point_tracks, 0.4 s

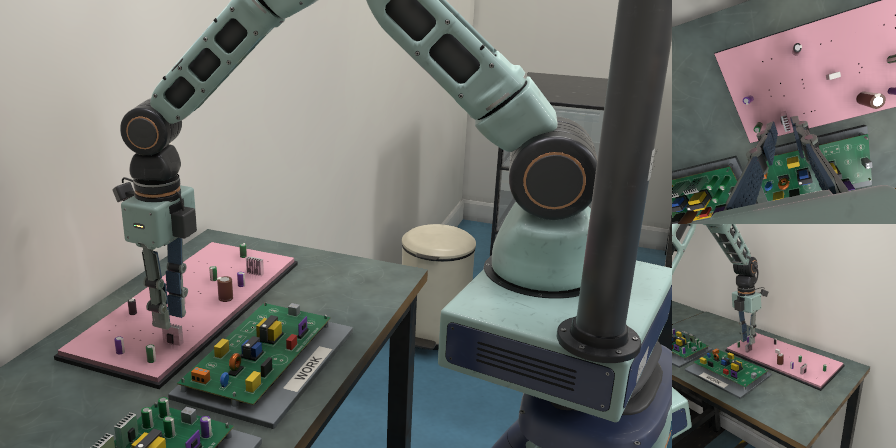R -249 126 1169, 0 92 39, 41 -35 84, 27. Base. Camera 630, 0 -92 -39
0: (160.8, 233.8, 1.122)
1: (158.1, 314.8, 1.149)
2: (176.7, 300.7, 1.188)
base: (0.000, 0.000, 0.000)

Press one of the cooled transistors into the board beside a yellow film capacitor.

0: (161.2, 237.8, 1.124)
1: (158.6, 318.5, 1.151)
2: (176.9, 304.2, 1.191)
